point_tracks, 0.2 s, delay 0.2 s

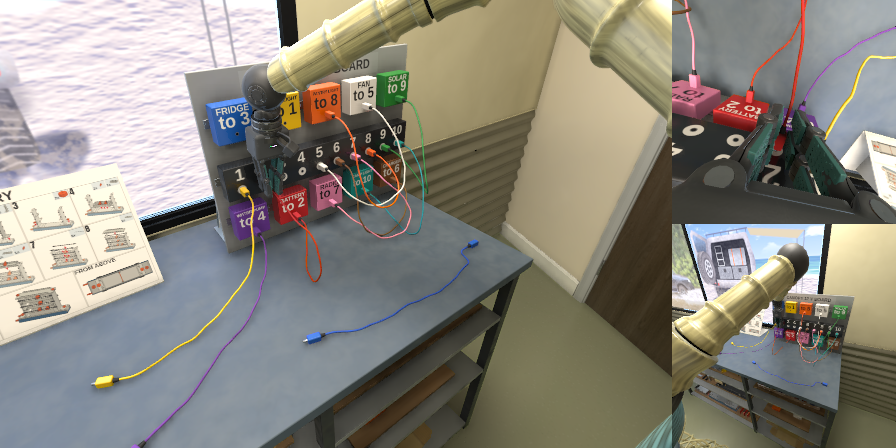R -156 -93 843, -7 75 66, -82 33 -46, 14. Camera 1439, -3 -84 -55
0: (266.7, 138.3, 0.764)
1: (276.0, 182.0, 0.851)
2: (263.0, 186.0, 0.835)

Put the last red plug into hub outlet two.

0: (264.7, 137.0, 0.777)
1: (270.4, 180.2, 0.862)
2: (262.8, 182.4, 0.853)
